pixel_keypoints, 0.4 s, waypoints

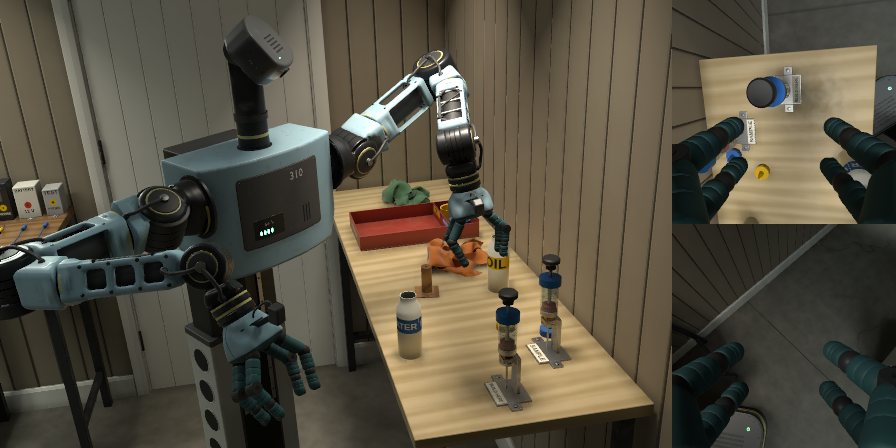R -68 247 988, 52 85 -2, -60 35 -72, 60, tips 18 -38 130, 19 38 131, -19 38 131, -19 -38 131. L 287 58 1374, 26 94 21, -96 26 2, 61, tips 19 38 131, 19 -39 131, -19 -39 131, -19 39 131. Base. Camera 902, -8 -92 -38

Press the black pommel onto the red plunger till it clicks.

R408650500470735501432783498t500500500i500500500m500500500r500500500 L629455500624549500661534500t499500500i500500500m500500500r500500500 B500500500
